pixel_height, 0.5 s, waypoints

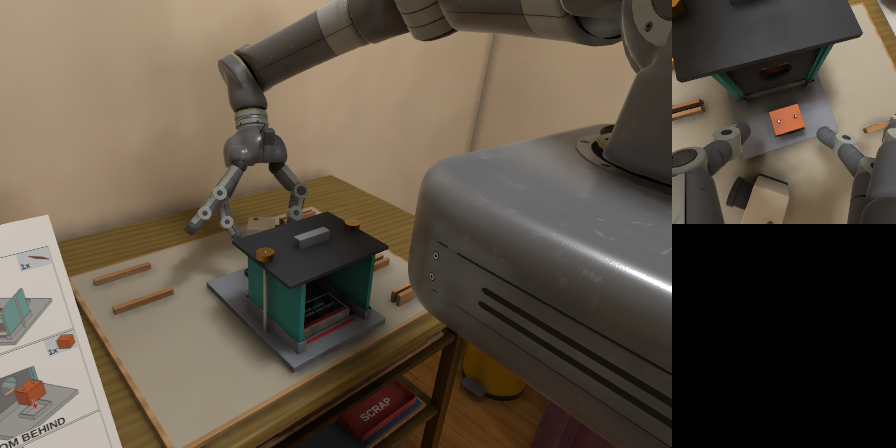R -101 391 747, 19 85 -50, -93 -1 -37, 82, tips 0 -53 175, 30 122 159, 0 52 178, -30 123 159. Base. Camera 504, 3 45 89, 100 -7 0

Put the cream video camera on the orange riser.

R263212116527589501501t500500500i500503497m500500500r500502498 B500500500
